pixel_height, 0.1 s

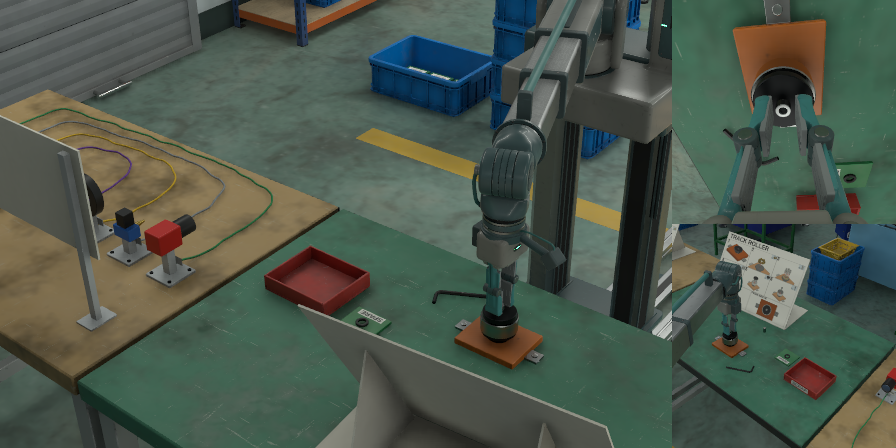R 214 993 1346, 0 100 1, -68 0 -73, 19. Base. Camera 1077, -2 53 85, 100 4 0

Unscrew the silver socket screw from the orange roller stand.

R499299084499578500500 B500500500
